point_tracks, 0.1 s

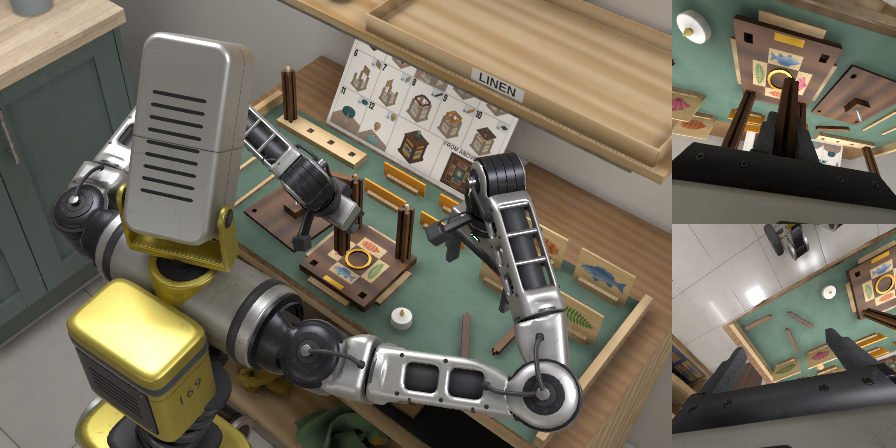R 216 82 1261, 0 69 73, -57 -59 57, 110. L 18 -2 1511, 32 32 89, -76 -47 44, 22. Base. Camera 1235, 0 -69 -73
0: (488.3, 222.3, 1.174)
1: (507.7, 305.0, 1.225)
2: (450.0, 250.7, 1.298)
10: (322.7, 198.8, 1.404)
11: (336.1, 216.5, 1.520)
12: (353.7, 227.4, 1.502)
base: (0.000, 0.000, 0.000)

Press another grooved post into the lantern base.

0: (488.4, 222.4, 1.174)
1: (507.7, 305.1, 1.225)
2: (450.0, 250.7, 1.298)
10: (336.7, 219.1, 1.373)
11: (354.1, 238.6, 1.484)
12: (362.8, 244.0, 1.475)
